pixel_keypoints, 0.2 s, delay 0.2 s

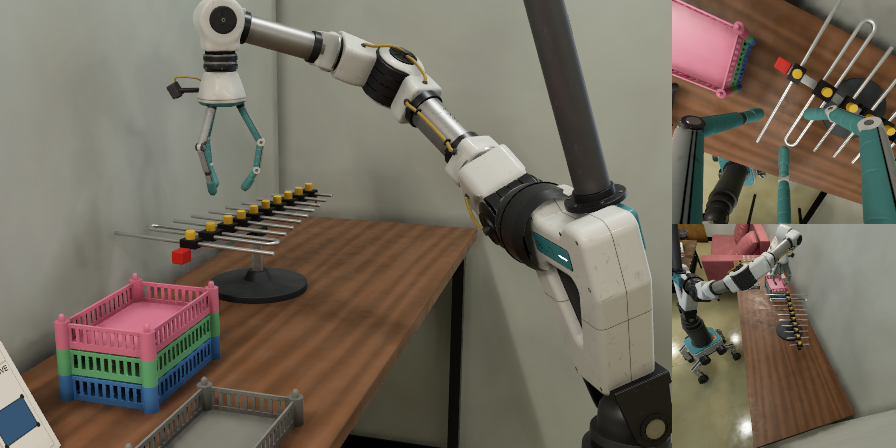R -201 -71 1622, 0 97 24, 43 -22 88, 59, tips 0 -36 199, 31 18 199, -31 18 200. Base. Camera 597, 0 -97 -24

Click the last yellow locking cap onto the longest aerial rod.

done
